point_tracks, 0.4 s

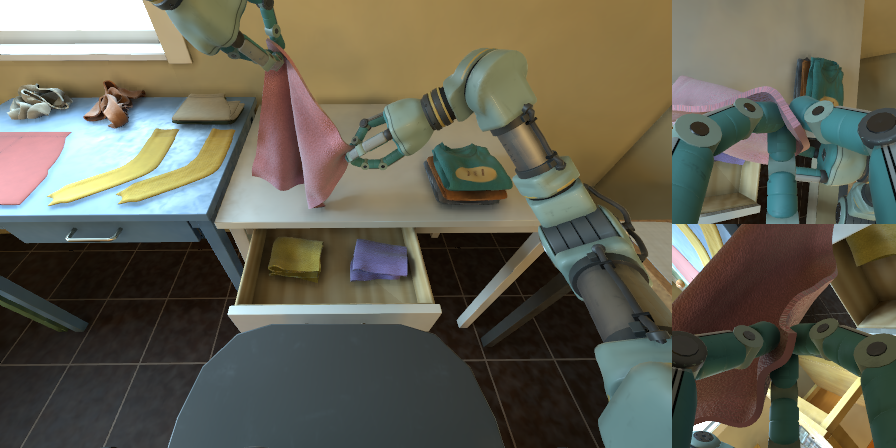R 33 -129 514, -78 31 55, 16 94 -30, 3, tips 0 -11 144, 8 5 143, -7 4 143. L -93 -256 403, 48 -6 87, 38 -88 -28, 2, tips 0 12 146, 5 -4 144, -6 -5 144. Base. Head 0 49. Camera 1294, 0 -66 -75
0: (410.6, 122.9, 0.448)
1: (351.1, 150.0, 0.518)
2: (353.3, 160.5, 0.511)
3: (0.000, -0.011, 0.144)
4: (0.008, 0.005, 0.143)
5: (-0.007, 0.004, 0.143)
10: (198.5, -1.6, 0.298)
11: (275.1, 44.2, 0.400)
12: (270.5, 59.4, 0.406)
13: (0.000, 0.012, 0.146)
14: (0.005, -0.004, 0.144)
15: (-0.006, -0.005, 0.144)
base: (0.000, 0.000, 0.000)
head: (0.001, 0.850)

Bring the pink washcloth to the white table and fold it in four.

0: (417.5, 118.9, 0.416)
1: (360.1, 146.0, 0.504)
2: (361.3, 155.8, 0.500)
3: (0.000, -0.005, 0.141)
4: (-0.002, 0.000, 0.137)
5: (0.002, -0.001, 0.137)
10: (196.8, 18.2, 0.297)
11: (267.4, 56.6, 0.403)
12: (264.1, 70.7, 0.409)
13: (0.000, 0.002, 0.140)
14: (-0.006, 0.003, 0.137)
15: (0.005, 0.003, 0.137)
head: (-0.001, 0.850)
